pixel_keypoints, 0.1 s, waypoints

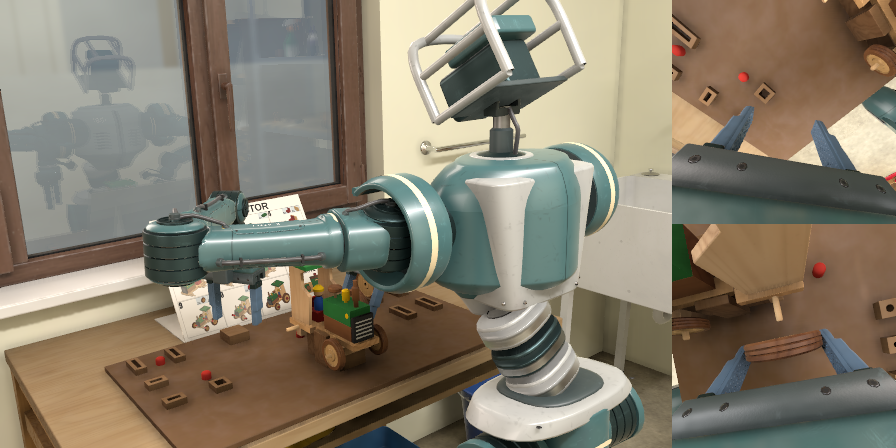R 48 187 1521, -30 95 0, -59 -18 78, 88. L -187 172 1270, 4 97 25, 91 6 -41, 76. Base. Camera 640, -4 -97 -25

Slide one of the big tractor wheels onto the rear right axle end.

R532549496529633499503614494 L395544500423639500379630500 B500500500
